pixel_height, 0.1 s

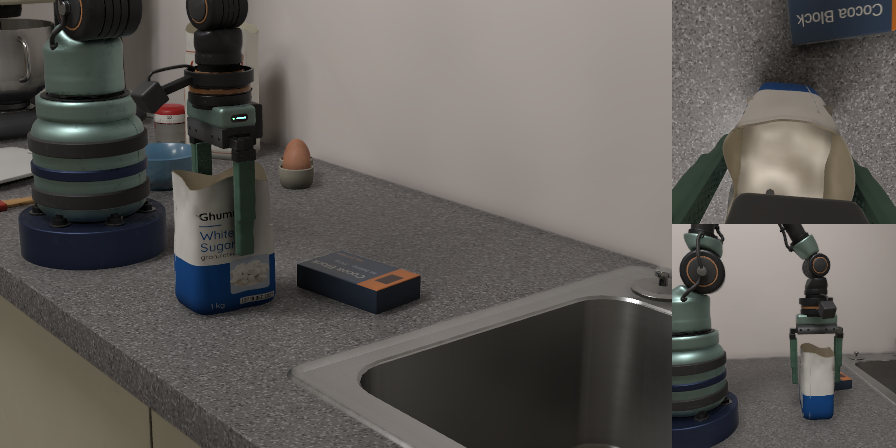R -116 336 1097, 1 100 -1, 54 -1 -84, 80. Camera 414, 0 29 96, 100 0 0

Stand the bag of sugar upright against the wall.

R223231078500500500493
